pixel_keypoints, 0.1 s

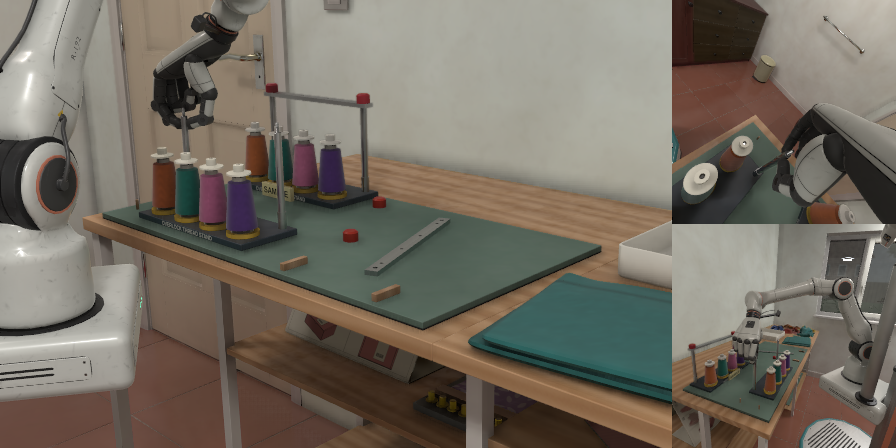R -286 -179 1724, 3 97 25, -87 -10 48, 0, tips 23 51 154, 26 81 155, 9 62 100, -14 57 89, -30 56 80. Base. Camera 466, -3 -96 -28

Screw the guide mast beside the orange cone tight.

R346263498354358497348357500t501505499i500497499m500500496r499500496l501501497
